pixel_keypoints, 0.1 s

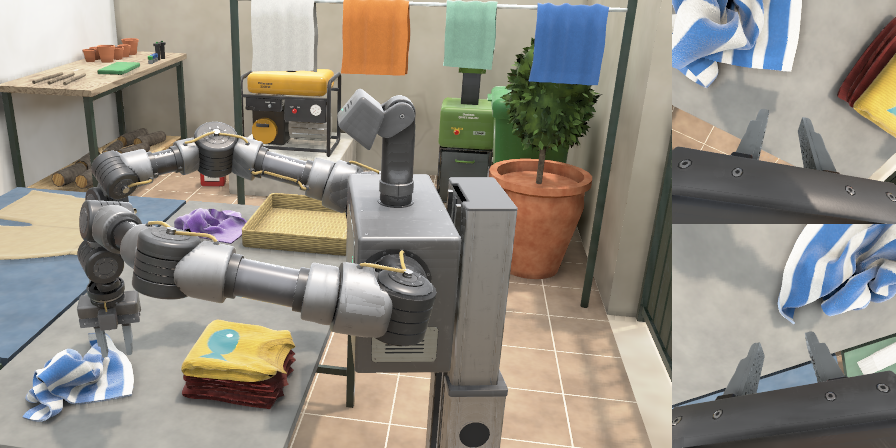R -544 142 1677, -16 92 36, -30 30 -91, 50. L -439 250 1440, 0 88 47, 98 -8 15, 36. Base. Camera 923, 1 -93 -37

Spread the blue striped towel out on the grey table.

R268522501273584499259599502 L274611507 B500500500
